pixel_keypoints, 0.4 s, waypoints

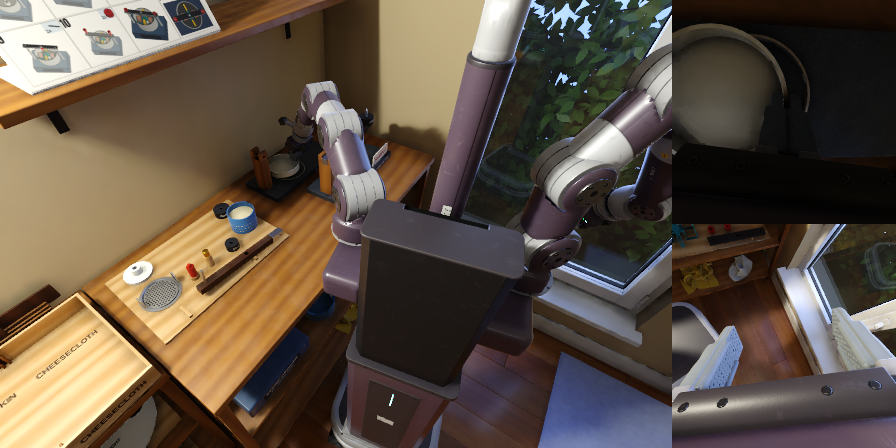R 577 -36 860, -13 4 99, 72 -69 12, 94. L -168 -273 1353, -29 42 86, 69 -53 49, 5. Base. Camera 848, -2 -70 -71

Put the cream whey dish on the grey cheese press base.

R765471500708501500736455500 L466369512461396509459398514 B500500500
